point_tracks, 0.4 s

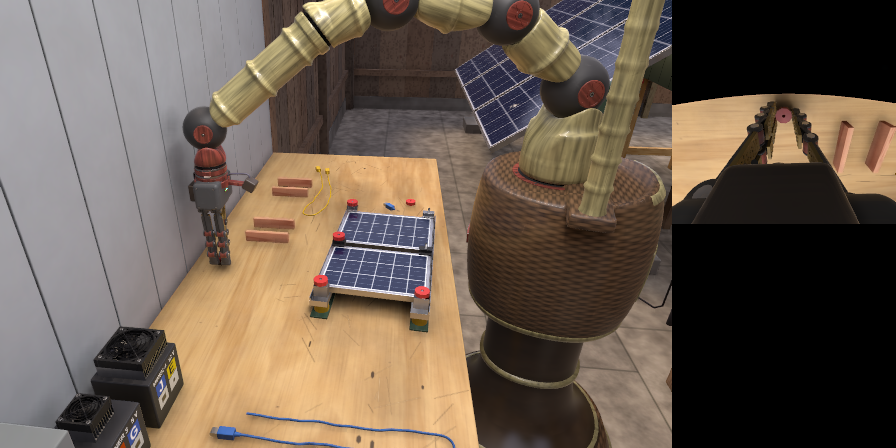R -249 61 1054, 1 88 47, 9 -47 88, 24. Base. Camera 584, -1 -88 -47
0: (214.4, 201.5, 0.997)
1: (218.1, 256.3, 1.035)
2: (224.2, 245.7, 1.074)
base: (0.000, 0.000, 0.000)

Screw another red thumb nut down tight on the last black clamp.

0: (240.2, 183.2, 0.972)
1: (247.4, 238.5, 1.016)
2: (244.2, 231.1, 1.044)
